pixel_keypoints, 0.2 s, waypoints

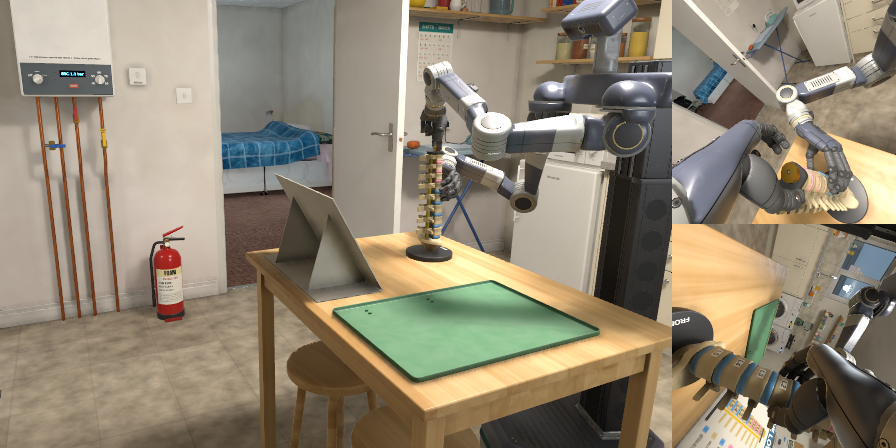R 319 -90 1751, -70 50 -50, 66 19 -73, 41, tips 15 18 124, 21 74 125, 4 75 125, -12 74 122, -28 73 109. L 316 -245 1716, -1 97 25, -12 24 -96, 60, tips 17 -7 124, 24 -82 125, 7 -82 125, -10 -40 66, -22 -39 59. Base. Camera 1275, 1 -97 -25

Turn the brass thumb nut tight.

R621430500593455497604458503t502528492i500484496m500491498r500496499l500499500 L602322500601383502599379497t498496500i499502500m500502500r500500499l501500499 B500500500
